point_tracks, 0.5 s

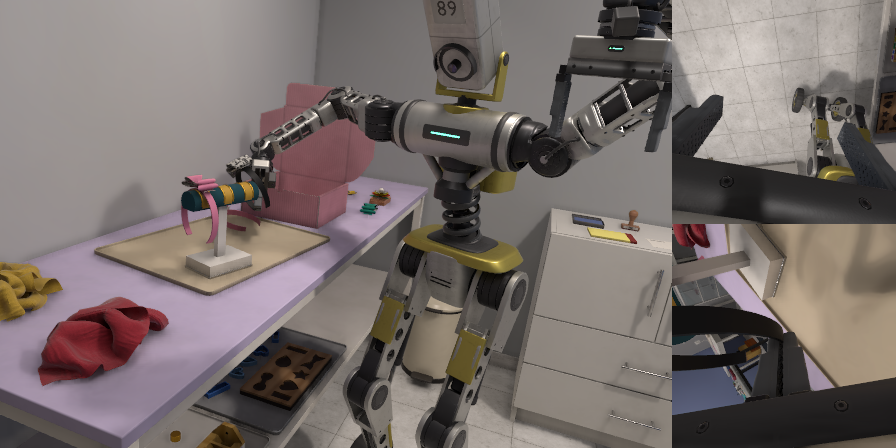R -214 -51 1448, 2 80 -60, -15 60 79, 2. L 350 -117 698, -9 95 29, -74 -26 63, 110. Base. Camera 498, 9 -95 -29
0: (259.6, 171.8, 1.520)
1: (256.9, 201.7, 1.439)
2: (256.6, 206.8, 1.456)
10: (623.3, 37.9, 0.663)
11: (551.8, 126.8, 0.738)
12: (655.7, 142.0, 0.657)
base: (0.000, 0.000, 0.000)

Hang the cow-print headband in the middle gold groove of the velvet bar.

0: (258.7, 176.3, 1.469)
1: (252.2, 207.1, 1.387)
2: (248.4, 210.7, 1.400)
10: (623.2, 38.0, 0.663)
11: (551.7, 126.9, 0.738)
12: (655.7, 142.1, 0.657)
